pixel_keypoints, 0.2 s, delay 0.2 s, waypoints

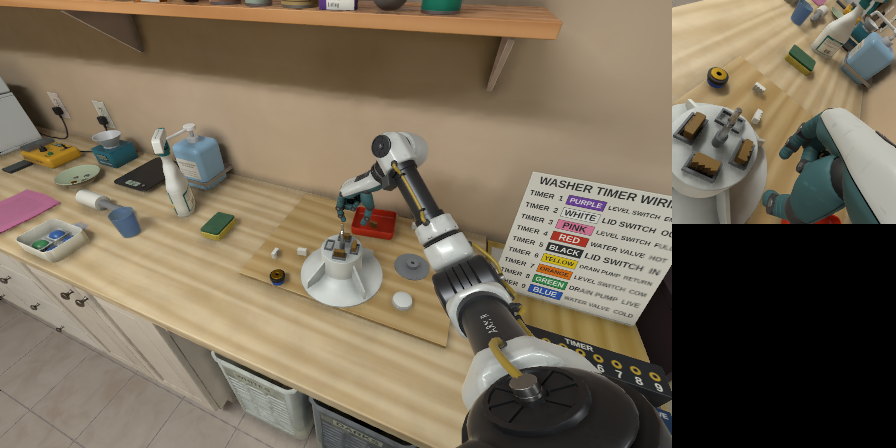R 46 -13 778, -1 79 61, -96 -19 22, 22, tips 15 21 124, 15 73 126, 6 43 74, -10 40 66, -21 39 60. Base. Head -35 40. Camera 1537, 0 -76 -65

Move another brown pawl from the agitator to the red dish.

R511433474518503457499499456t500501500i500500500m500500500r500500500l501500499 B500500500 E502501
